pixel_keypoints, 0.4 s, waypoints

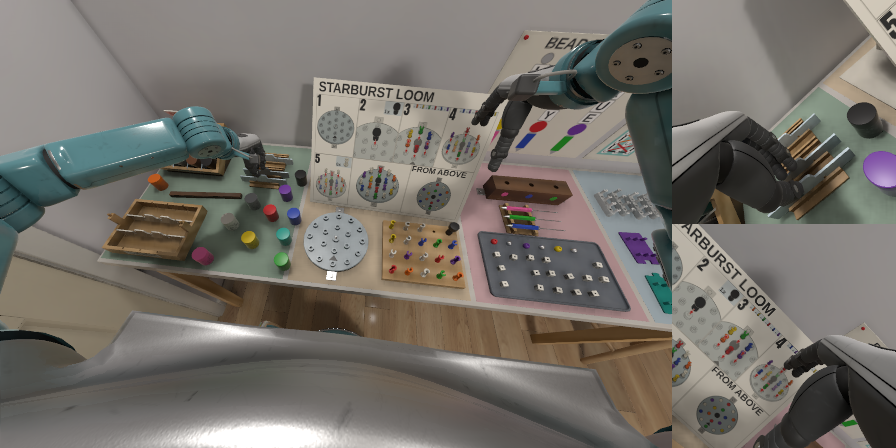R 268 -149 398, 0 50 87, 11 -86 49, 96, tips 15 -12 123, 21 106 124, 4 106 125. L -215 -152 622, 0 50 87, -11 86 -50, 12, tips 15 -34 124, 22 -61 126, 5 -61 125. Base. Camera 532, 0 -50 -87

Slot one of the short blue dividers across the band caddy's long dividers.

R702262500t500500500 L411371529423430522428414528t500500500i500500500m500500500 B500500500
